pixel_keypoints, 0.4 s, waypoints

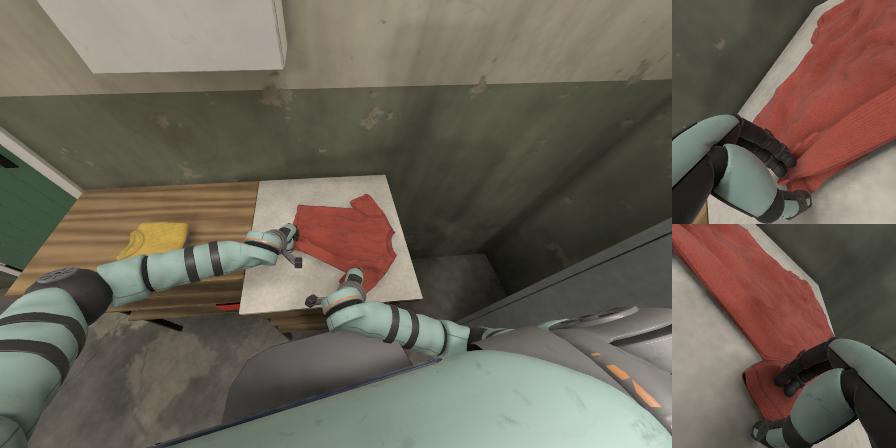R 43 174 622, 1 53 85, 37 -79 48, 36, tips 13 15 105, 18 63 105, 3 63 105. L -131 61 687, 0 50 87, -18 85 -49, 24, tips 12 -21 104, 18 -57 105, 3 -58 105. Base. Head -14 52. Camera 623, 1 -57 -82

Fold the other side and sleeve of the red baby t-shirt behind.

R516571502511604505516580499t500500500i500499500m500500500 L447502497454536508459513505t500500500i500500500m500500500 B500500500 E500500
